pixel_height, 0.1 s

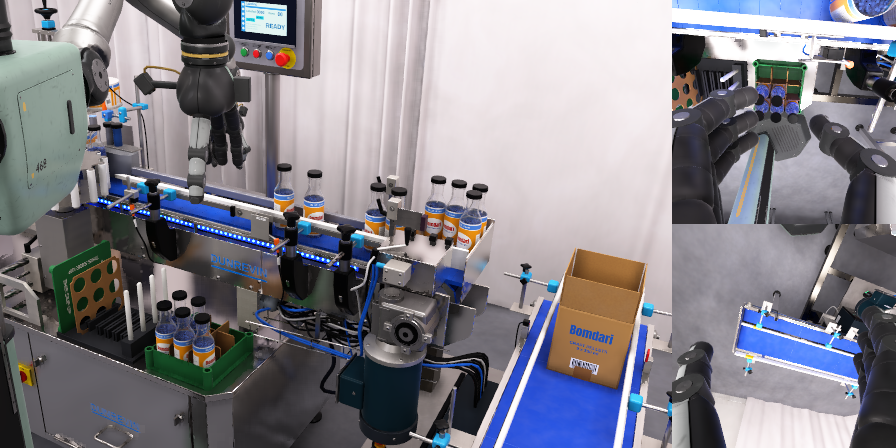R -161 307 856, 0 100 0, 6 0 100, 126, tips 0 -75 145, 23 74 147, 0 74 147, -23 74 147. L -268 577 1701, 1 100 5, 89 2 -45, 46, tips 0 32 145, 23 -31 146, 0 -31 146, -23 -31 146. Base. Camera 1146, 2 40 91, 100 -4 0

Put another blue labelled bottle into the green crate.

R210170839 L247155576499500500499t500500500i500500500m500500500r500500500 B500500500
